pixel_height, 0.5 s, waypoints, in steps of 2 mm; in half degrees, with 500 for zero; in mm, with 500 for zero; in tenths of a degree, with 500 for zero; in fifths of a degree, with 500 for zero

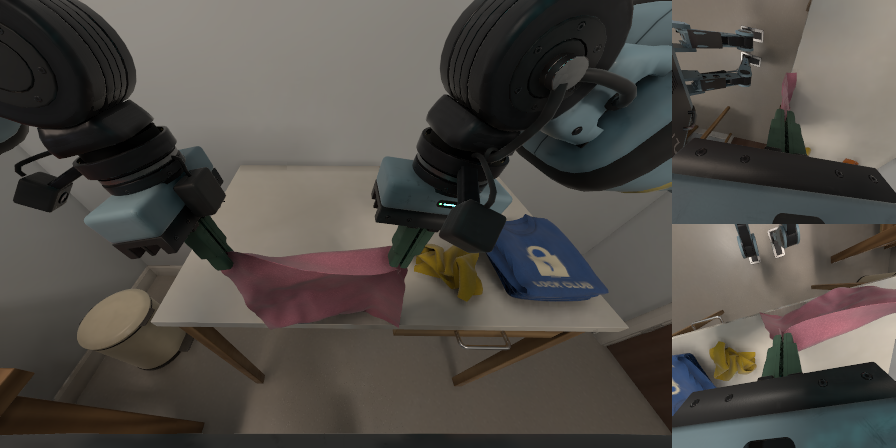R 82 235 170, -15 99 -2, -99 -15 2, 2. L -143 233 167, 19 98 -4, 0 4 100, 2. Base. Head 0 46. Camera 1293, 0 72 70, 100 0 0

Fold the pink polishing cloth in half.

R391281499496497499501 L236283501504499498498 B500500500 E500500
